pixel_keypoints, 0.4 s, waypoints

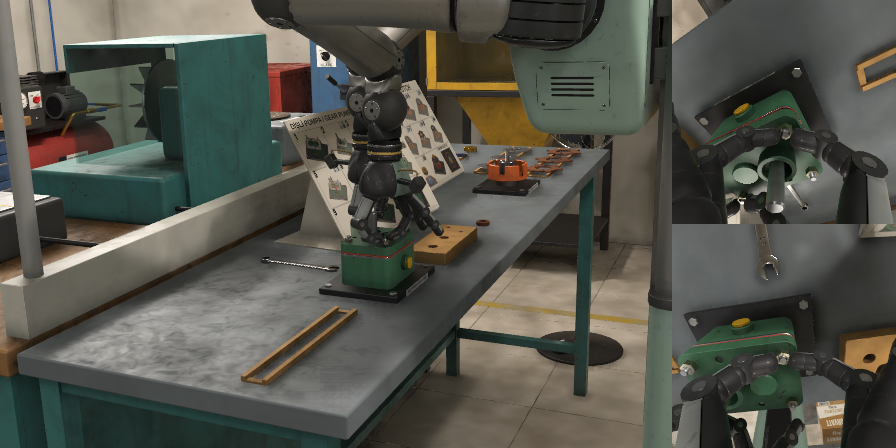R 64 2 1648, 4 97 26, 50 -24 83, 9, tips 0 -15 128, 23 102 130, 0 12 130, -23 99 133. L 85 32 1534, 2 97 25, -84 15 -51, 9, tips 0 15 128, 23 -101 131, 0 -11 130, -23 -101 130. Base. Camera 511, -4 -97 -25

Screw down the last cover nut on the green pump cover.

R532405500531501503538498497t500511494i500494504m500484491r500497502 L547425499543527502554525496t500496498i500507505m500505498r500508507 B500500500
